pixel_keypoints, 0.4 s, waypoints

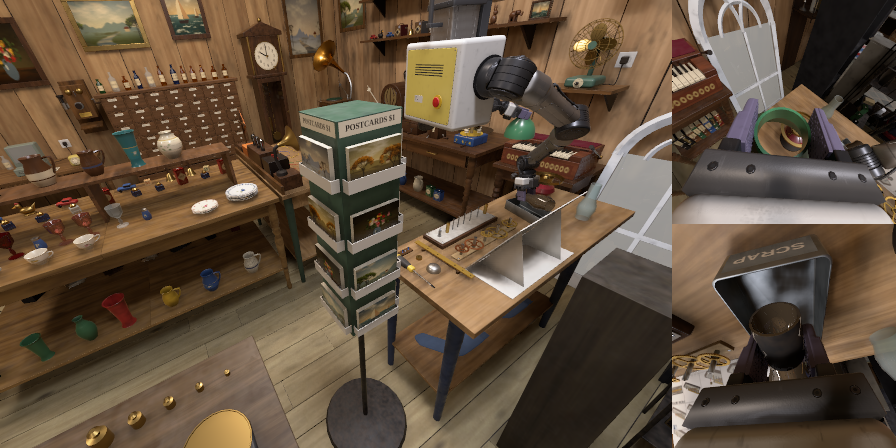R 944 -132 1391, 14 95 29, 97 -19 17, 42. L 973 -563 1434, 92 36 -14, -33 53 -78, 58. Base. Camera 787, -8 -84 -53

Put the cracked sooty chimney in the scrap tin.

R687436518681473519689469517 L664324500689337504686333496 B500500500
